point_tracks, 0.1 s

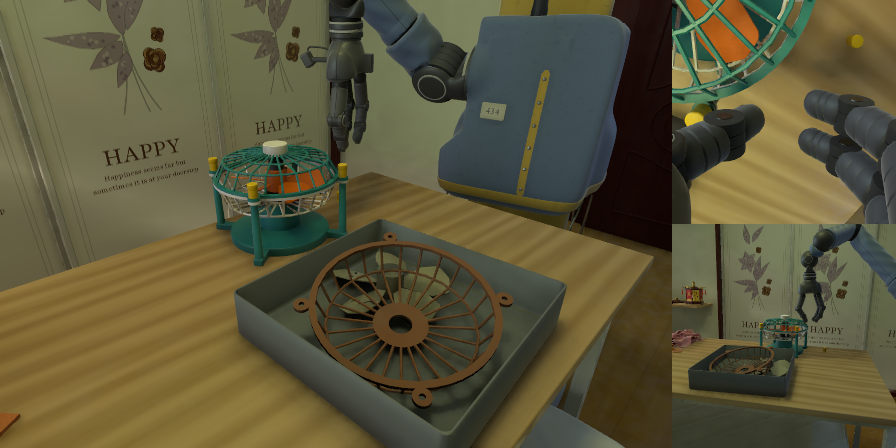R 21 -175 830, 2 87 50, 32 -48 82, 26, tips 0 -26 177, 15 23 178, -15 22 178. Base. Camera 384, -1 -90 -43
0: (345.4, 71.3, 0.770)
1: (342.2, 138.4, 0.811)
2: (349.3, 131.3, 0.849)
3: (0.000, -0.026, 0.177)
4: (0.015, 0.023, 0.178)
5: (-0.015, 0.022, 0.178)
base: (0.000, 0.000, 0.000)

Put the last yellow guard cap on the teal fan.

0: (345.4, 81.7, 0.820)
1: (342.9, 144.4, 0.860)
2: (346.0, 137.5, 0.899)
3: (0.000, -0.024, 0.177)
4: (0.015, 0.024, 0.178)
